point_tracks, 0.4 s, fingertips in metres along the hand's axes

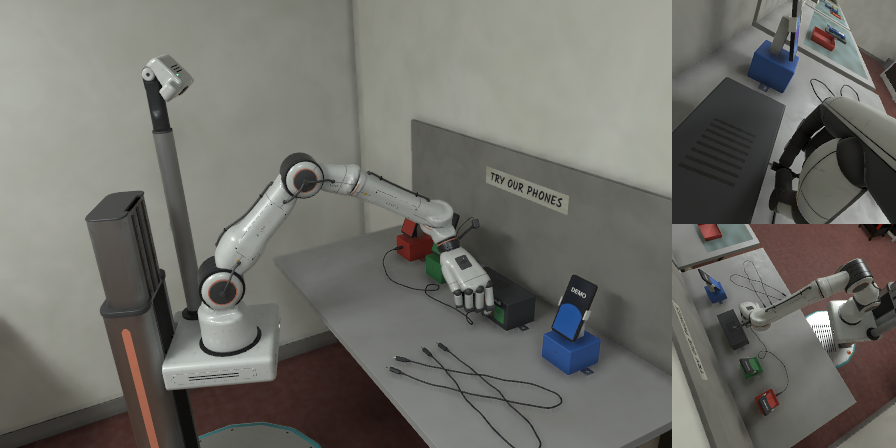R 401 247 1582, 22 88 43, 33 35 -88, 0, tips 24 53 154, 26 78 157, 9 64 89, -15 61 79, -31 59 72. Base. Camera 1697, -7 -92 -38
0: (473.0, 275.1, 1.531)
1: (475.8, 309.2, 1.591)
2: (479.7, 312.6, 1.573)
3 thumb: (0.024, 0.053, 0.154)
4 index: (0.026, 0.078, 0.157)
5 middle: (0.009, 0.064, 0.089)
6 ring: (-0.015, 0.061, 0.079)
7 little: (-0.031, 0.059, 0.072)
base: (0.000, 0.000, 0.000)

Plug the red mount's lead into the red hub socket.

0: (472.2, 274.7, 1.532)
1: (475.0, 308.8, 1.592)
2: (479.0, 312.3, 1.574)
3 thumb: (0.028, 0.073, 0.144)
4 index: (0.030, 0.059, 0.145)
5 middle: (0.009, 0.065, 0.089)
6 ring: (-0.015, 0.062, 0.079)
7 little: (-0.030, 0.059, 0.072)
